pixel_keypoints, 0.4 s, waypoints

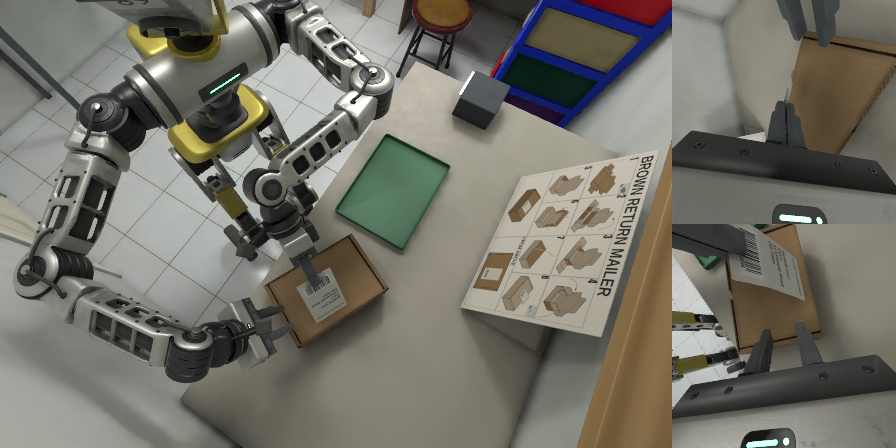R -108 192 682, 52 -2 85, 52 80 -30, 32. L -44 108 665, 37 81 45, -38 -31 87, 0. Base. Camera 1702, 1 -35 -94

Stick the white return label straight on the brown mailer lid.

R400667500 L450511553474576546476581554 B500500500
